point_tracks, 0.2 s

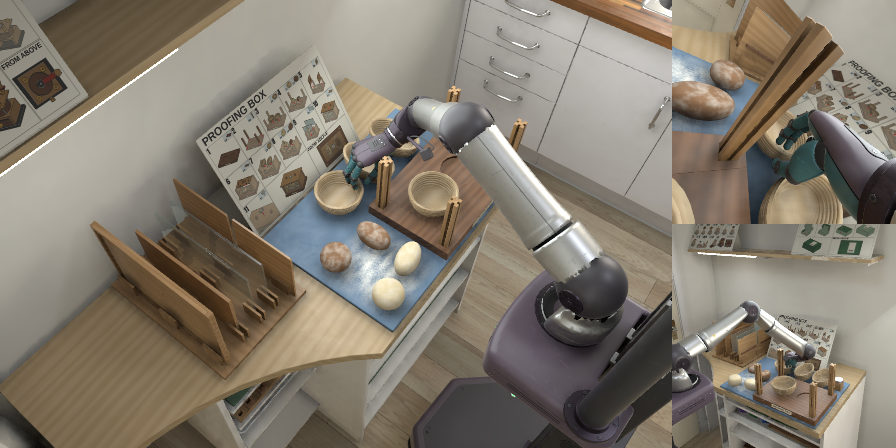R 63 -107 1558, -23 64 74, -90 15 -41, 21, tips 15 28 124, 24 65 125, 6 64 125, -10 40 66, -22 39 60. Base. Camera 1283, -1 -57 -82
0: (373.0, 146.6, 1.470)
1: (367.0, 180.0, 1.567)
2: (352.7, 181.9, 1.550)
3: (0.015, 0.028, 0.124)
4: (0.024, 0.065, 0.125)
5: (0.006, 0.064, 0.125)
6: (-0.010, 0.040, 0.066)
7: (-0.022, 0.039, 0.060)
base: (0.000, 0.000, 0.000)

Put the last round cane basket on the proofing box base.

0: (371.7, 150.0, 1.478)
1: (365.8, 183.1, 1.575)
2: (351.5, 185.0, 1.558)
4: (0.024, 0.064, 0.126)
7: (-0.021, 0.039, 0.060)
